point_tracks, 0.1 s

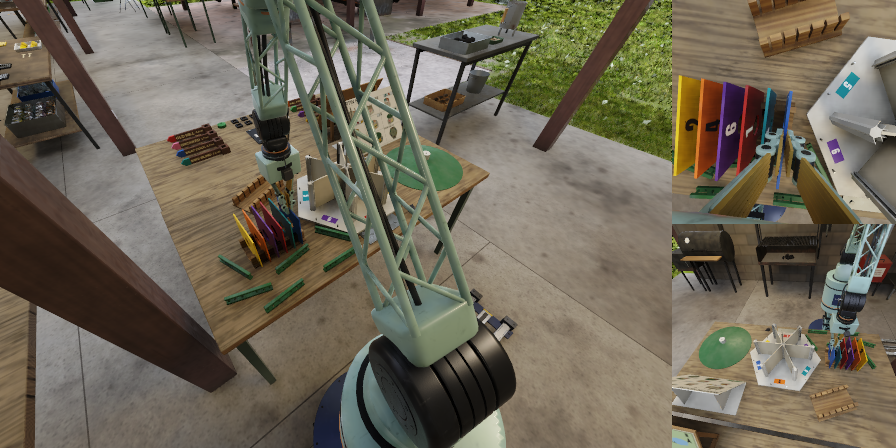R -186 -64 990, 0 67 74, 80 -45 40, 4. Base. Camera 848, 0 -67 -74
0: (281.8, 181.5, 0.901)
1: (283.8, 207.5, 0.985)
2: (289.2, 204.9, 0.995)
base: (0.000, 0.000, 0.000)

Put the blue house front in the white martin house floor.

0: (281.6, 180.4, 0.897)
1: (284.0, 206.3, 0.982)
2: (288.6, 204.2, 0.990)
